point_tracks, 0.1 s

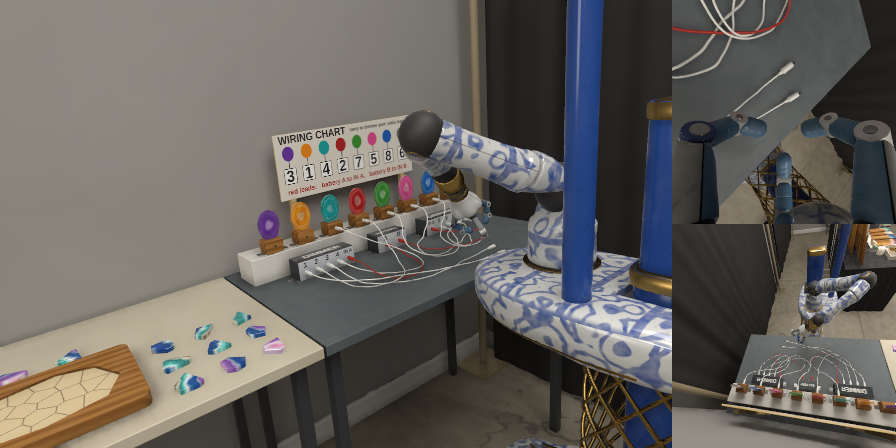R 432 18 1372, 56 67 49, 77 -21 -60, 41, tips 0 -29 132, 25 14 133, -25 14 132. Base. Camera 1347, -11 -96 -26
0: (462.5, 201.4, 1.313)
1: (469.8, 231.2, 1.390)
2: (489.6, 227.1, 1.353)
3: (0.000, -0.029, 0.132)
4: (0.025, 0.014, 0.133)
5: (-0.025, 0.014, 0.132)
base: (0.000, 0.000, 0.000)

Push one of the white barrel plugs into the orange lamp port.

0: (470.9, 206.5, 1.324)
1: (479.8, 235.9, 1.398)
2: (499.2, 232.3, 1.357)
4: (0.025, 0.015, 0.133)
5: (-0.025, 0.015, 0.133)
